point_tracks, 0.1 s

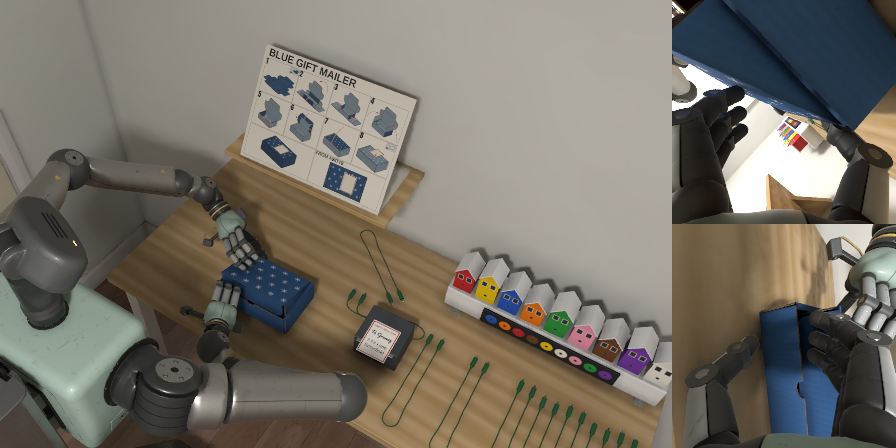R -293 199 1668, -7 -34 94, 34 -89 -30, 53, tips 0 -36 145, 23 34 146, 0 34 147, -23 33 147. L -216 92 1731, 61 79 -7, 26 -12 96, 80, tips 0 50 145, 23 -48 147, 0 -48 147, -23 -48 146. Base. Camera 2243, 3 -66 -75
0: (217.5, 322.0, 1.555)
1: (218.5, 311.5, 1.679)
2: (226.4, 287.6, 1.657)
3: (0.000, -0.036, 0.145)
4: (0.023, 0.034, 0.146)
5: (0.000, 0.034, 0.147)
6: (-0.023, 0.033, 0.147)
10: (228.3, 221.9, 1.739)
11: (261.7, 254.0, 1.778)
12: (247.6, 260.2, 1.683)
13: (0.000, 0.050, 0.145)
14: (0.023, -0.048, 0.147)
15: (0.000, -0.048, 0.147)
16: (-0.023, -0.048, 0.146)
base: (0.000, 0.000, 0.000)

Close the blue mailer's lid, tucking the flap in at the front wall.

0: (217.1, 321.5, 1.553)
1: (218.1, 311.0, 1.677)
2: (225.9, 286.8, 1.655)
4: (0.023, 0.035, 0.146)
5: (0.000, 0.035, 0.147)
6: (-0.023, 0.041, 0.148)
10: (228.5, 222.8, 1.740)
11: (261.8, 255.0, 1.779)
12: (247.8, 261.3, 1.685)
13: (0.000, 0.048, 0.146)
15: (0.000, -0.047, 0.147)
